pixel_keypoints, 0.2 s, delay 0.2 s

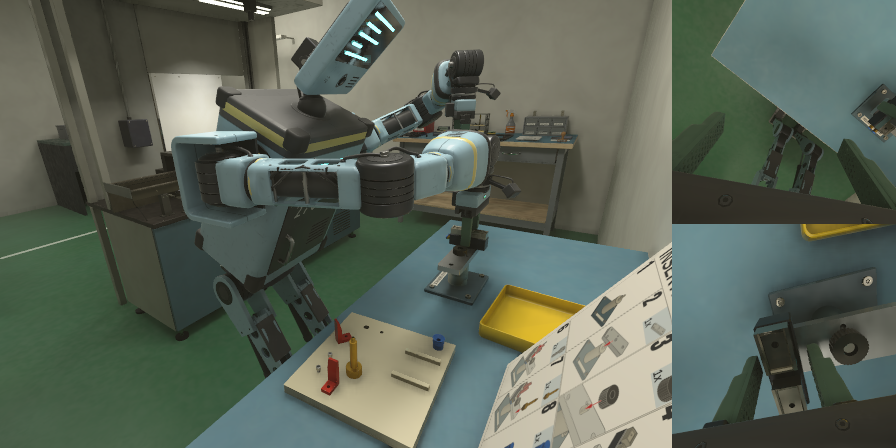R 323 32 835, 4 93 36, -59 31 -74, 44. L 353 -228 984, 4 94 35, -17 35 -92, 110. Base. Camera 434, -4 -94 -34

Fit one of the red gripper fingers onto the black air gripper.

R635411463633481467626492463 L625314500 B500500500
